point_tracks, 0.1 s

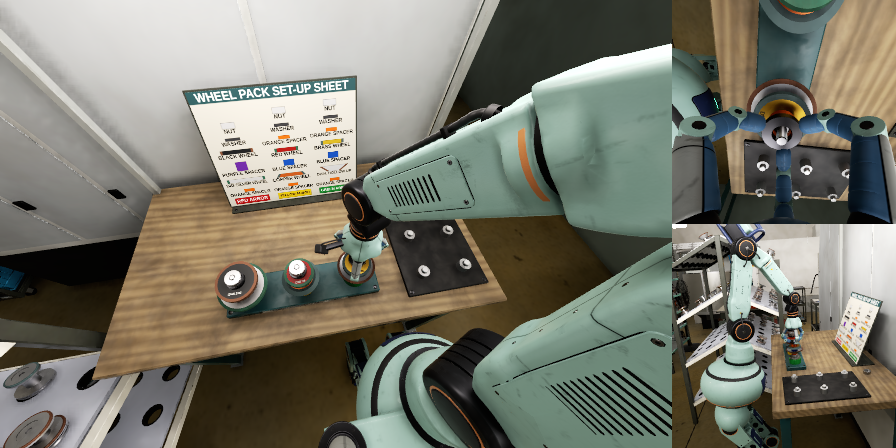R 54 87 564, -1 52 85, 20 -83 51, 39, tips 0 -30 133, 23 13 133, -23 13 132. Base. Head -10 58. Camera 1517, 0 -53 -85
0: (361.7, 235.0, 0.462)
1: (354.5, 268.8, 0.549)
2: (358.1, 247.2, 0.579)
3: (0.000, -0.030, 0.133)
4: (0.023, 0.013, 0.133)
5: (-0.023, 0.013, 0.132)
base: (0.000, 0.000, 0.000)
head: (-0.174, 1.012)

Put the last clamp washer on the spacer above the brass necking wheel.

0: (361.4, 236.9, 0.468)
1: (354.7, 267.2, 0.559)
2: (357.4, 251.0, 0.582)
3: (0.000, -0.027, 0.131)
4: (0.018, 0.010, 0.130)
5: (-0.017, 0.010, 0.130)
head: (-0.177, 1.010)
